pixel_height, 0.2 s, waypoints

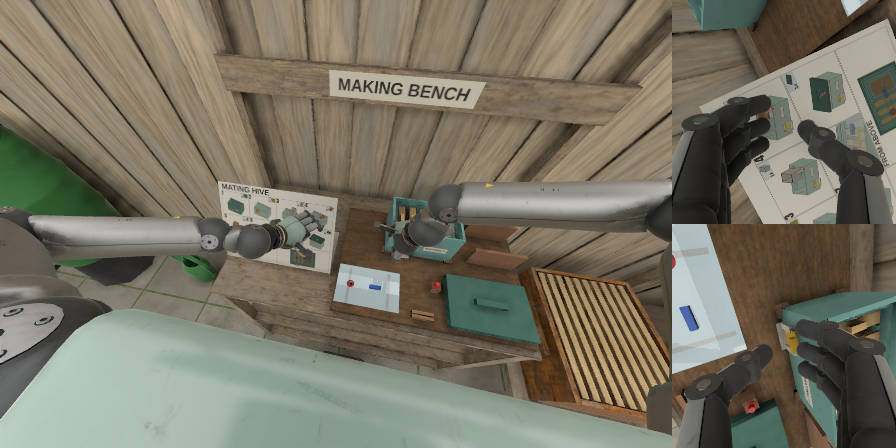R 191 611 366, -2 91 40, 29 -38 88, 22, tips 0 -20 144, 23 20 146, 0 20 146, -23 20 146. L -80 579 394, 44 67 59, -58 72 -38, 25, tips 0 22 145, 23 -21 147, 0 -21 147, -23 -21 147. Base. Head 12 54. Camera 805, 0 81 58, 100 0 0

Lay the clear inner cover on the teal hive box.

R388257160492496499504t500497502i500502500m500502500r500501501 L309229225500500500501t500500500i500500500m500500500r500500500 B500500500
